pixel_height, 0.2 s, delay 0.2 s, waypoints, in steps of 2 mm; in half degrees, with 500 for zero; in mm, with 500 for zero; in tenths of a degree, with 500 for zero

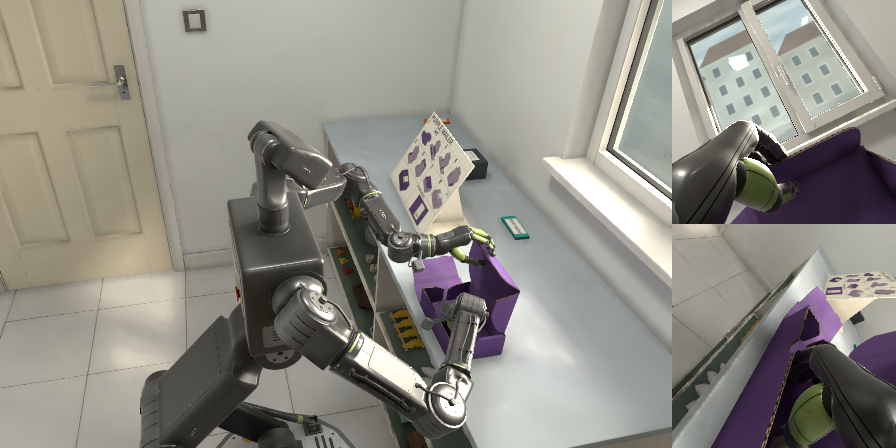R 329 1128 1134, 23 97 7, -21 -2 98, 73, tips 13 4 124, 20 91 126, 4 91 125, -13 92 121, -27 94 108. L 395 921 1198, 84 54 -9, -55 83 -13, 19, tips 15 -30 124, 18 -65 125, 4 -64 125, -13 -65 121, -28 -66 109. Base. Camera 1905, 1 56 83, 100 -1 0

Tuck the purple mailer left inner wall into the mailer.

R453335384497500500501t501500500i501500500m500500500r500500500l500500500 L479248505493500530515t500508500i502494501m500493500r500493500l500492500 B500500500
